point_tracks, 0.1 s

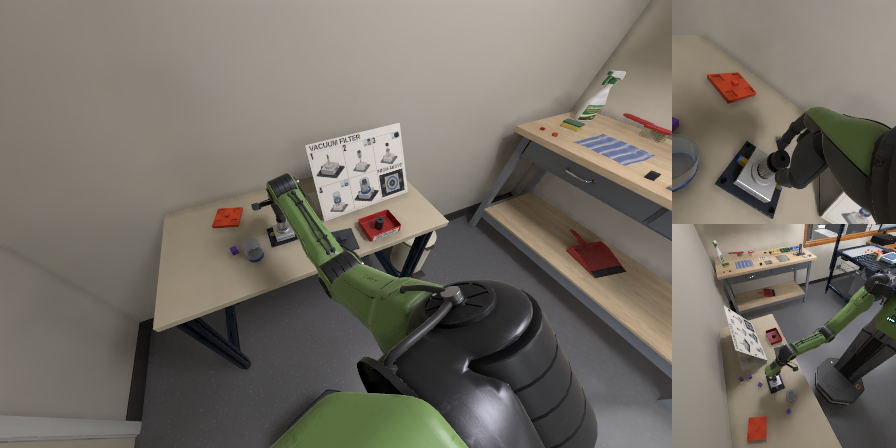R -200 -30 822, 0 67 74, -42 -67 61, 16, tips 9 25 124, 22 69 125, 7 44 70, -10 42 62. Head -38 48. Camera 1544, 0 -67 -74
0: (272.1, 188.3, 0.732)
1: (280.4, 217.8, 0.811)
2: (277.6, 211.2, 0.833)
3: (0.009, 0.025, 0.124)
4: (0.022, 0.069, 0.125)
5: (0.007, 0.044, 0.070)
6: (-0.010, 0.042, 0.062)
head: (-0.664, 0.838)

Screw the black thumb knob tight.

0: (272.1, 188.3, 0.732)
1: (280.0, 216.7, 0.814)
2: (278.1, 212.2, 0.829)
3: (-0.001, 0.034, 0.124)
4: (0.032, 0.061, 0.125)
5: (0.007, 0.044, 0.069)
head: (-0.661, 0.838)
